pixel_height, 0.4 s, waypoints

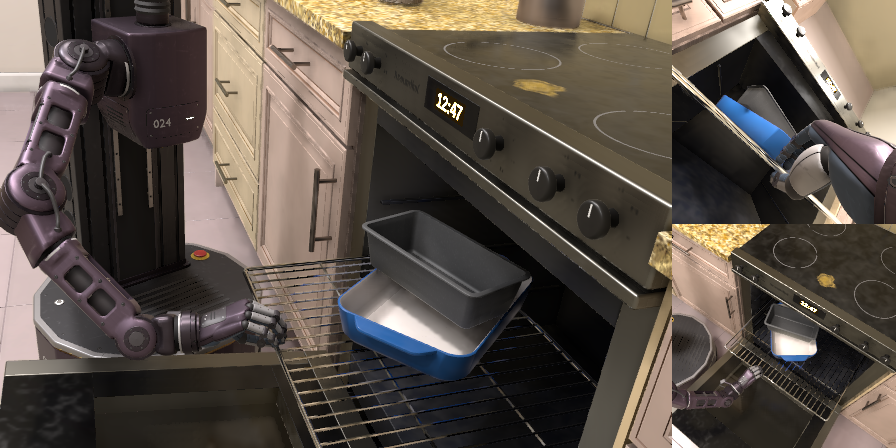R -43 641 892, 84 53 10, 52 -85 9, 11, tips 12 29 103, 16 52 105, 3 53 105, -11 50 102, -24 49 92. Camera 638, 4 44 90, 100 -8 0

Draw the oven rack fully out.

R285297070481495511532t500482500i501514500m500514500r500515500l500517500
